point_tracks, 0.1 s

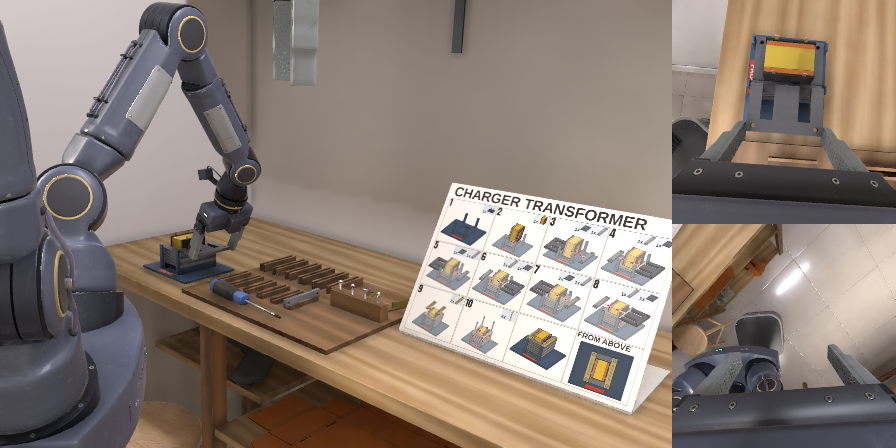R -39 -140 598, -3 97 25, 20 25 -95, 110. L -271 54 1460, -35 79 50, 67 -16 72, 96. Base. Camera 493, 3 -97 -25
0: (293.9, -74.2, 0.569)
1: (282.5, 66.8, 0.660)
2: (302.9, 70.4, 0.537)
10: (227.1, 204.0, 1.400)
11: (233.0, 242.8, 1.502)
12: (190.9, 252.7, 1.418)
base: (0.000, 0.000, 0.000)

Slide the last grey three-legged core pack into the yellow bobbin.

0: (293.6, -74.6, 0.569)
1: (282.4, 66.6, 0.660)
2: (302.7, 70.1, 0.537)
10: (226.0, 205.2, 1.403)
11: (230.4, 244.5, 1.501)
12: (192.0, 253.5, 1.425)
